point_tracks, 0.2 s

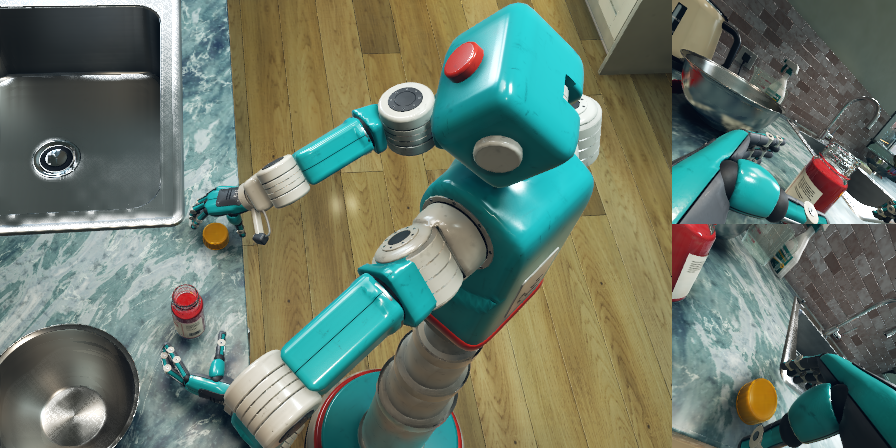R -184 5 1154, -22 53 82, -97 -23 -11, 63, tips 10 -8 81, 15 66 83, 4 68 83, -7 66 81, -18 64 70. L -196 165 1027, -29 -84 47, 95 -19 24, 63, tips 10 8 81, 14 -68 83, 2 -70 82, -9 -70 80, -18 -67 69. Camera 1046, 9 -51 -85
0: (224.4, 182.0, 1.055)
1: (243.1, 232.5, 1.158)
2: (190.3, 220.3, 1.149)
3: (0.010, -0.008, 0.081)
4: (0.015, 0.066, 0.083)
5: (0.004, 0.068, 0.083)
6: (-0.007, 0.066, 0.081)
7: (-0.018, 0.064, 0.070)
10: (211.6, 425.6, 0.971)
11: (223.4, 335.1, 1.037)
12: (163.3, 349.0, 1.017)
13: (0.010, 0.008, 0.081)
14: (0.014, -0.068, 0.083)
15: (0.002, -0.070, 0.082)
16: (-0.009, -0.070, 0.080)
17: (-0.018, -0.067, 0.069)

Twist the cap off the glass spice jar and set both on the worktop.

0: (235.6, 170.2, 1.032)
1: (253.3, 222.9, 1.135)
2: (200.1, 210.5, 1.125)
3: (0.010, -0.006, 0.082)
5: (0.003, 0.067, 0.083)
6: (-0.007, 0.068, 0.080)
7: (-0.018, 0.065, 0.069)
10: (213.4, 435.5, 0.960)
11: (225.2, 343.4, 1.026)
12: (164.4, 357.6, 1.006)
13: (0.010, 0.009, 0.081)
14: (0.014, -0.069, 0.082)
16: (-0.009, -0.070, 0.081)
17: (-0.018, -0.069, 0.067)
